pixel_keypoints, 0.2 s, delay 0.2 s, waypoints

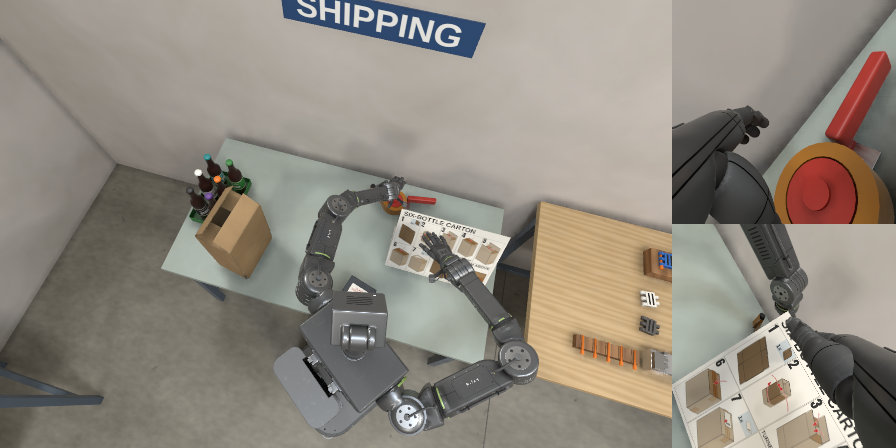R 339 123 1377, -2 36 93, -23 -91 34, 24, tips 47 87 63, 23 119 84, 4 129 86, -15 122 81, -33 103 71. L 266 -126 1731, 0 40 91, -51 79 -35, 81, tips 13 31 89, 18 -110 90, 3 -110 90, -11 -111 88, -26 -105 69. Base. Camera 2370, 0 -40 -91

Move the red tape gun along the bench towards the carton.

R603535500596559500592541500t500500500i500501497m500500500r500501499 L561443521t501500499i500501501r500500500l500499500 B500500499
